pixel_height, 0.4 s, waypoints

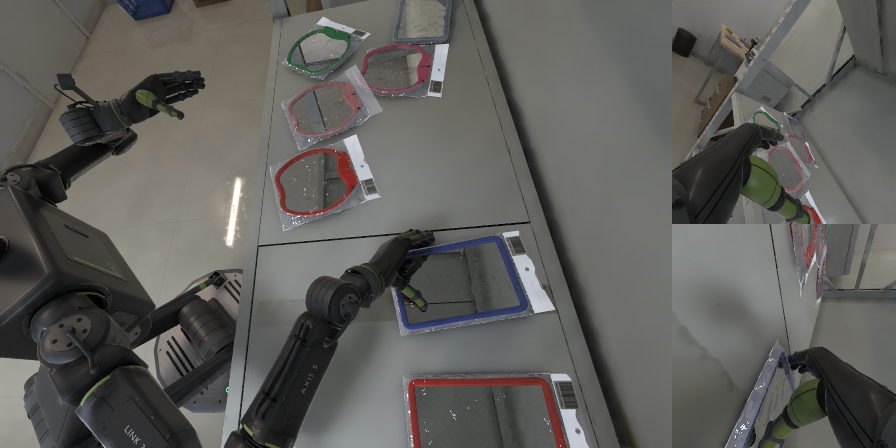R 43 629 205, 74 67 -10, 8 6 100, 96, tips 15 -16 120, 22 106 124, 4 106 125, -13 107 122, -28 104 102. L -414 445 574, 97 20 -13, -13 -3 -99, 96, tips 15 12 123, 21 -106 124, 4 -106 125, -13 -107 122, -28 -104 102. Camera 648, -17 88 45, 98 19 0

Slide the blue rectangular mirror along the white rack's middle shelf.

R421275016500500501500t503500500i500494501m500500500r500500500 L187094203
